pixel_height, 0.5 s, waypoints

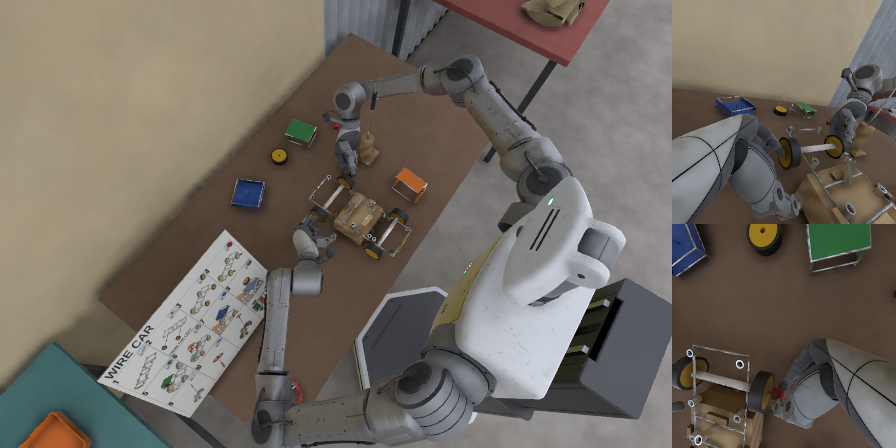R 64 1149 642, 29 34 -89, -30 92 26, 4, tips 16 36 134, 17 65 135, 7 48 68, -11 46 60. L -20 1142 455, 54 62 57, 73 0 -69, 39, tips 12 -13 134, 16 -88 135, 7 -47 80, -11 -43 72. Base. Camera 1204, 1 93 38, 100 -1 0

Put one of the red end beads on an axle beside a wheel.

R350173056500500500502t500499500i500501500m500500500r500500500 L323226063500501500501t500500500i502499501m500500500r500499500 B500500500
